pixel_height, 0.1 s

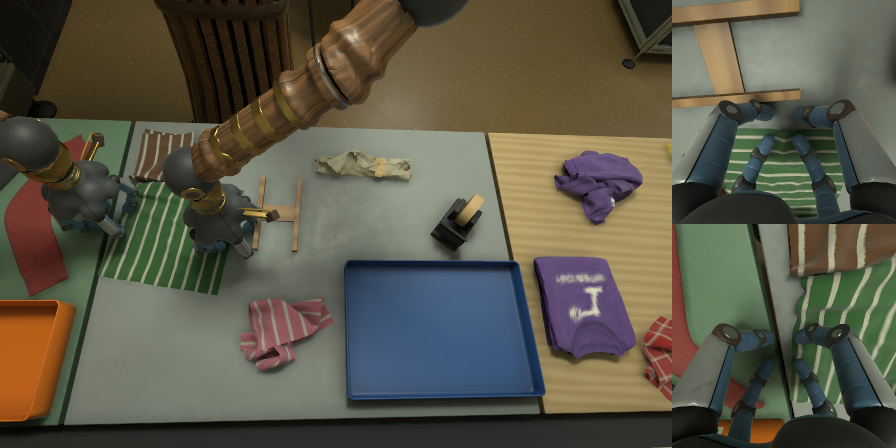R -460 781 321, -5 100 0, 60 3 -80, 49, tips 0 -34 179, 35 0 179, 0 35 179, -35 0 179. L -181 781 279, 4 100 0, 63 -3 -78, 47, tips 0 33 179, 34 0 179, 0 -33 179, -33 0 179. Base. Camera 800, 6 93 37, 100 -7 0

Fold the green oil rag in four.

R111215017500500501491t500506500i496500500m500495500r505500500 L232235017500500500492t500495500i495500500m500504500r504500500
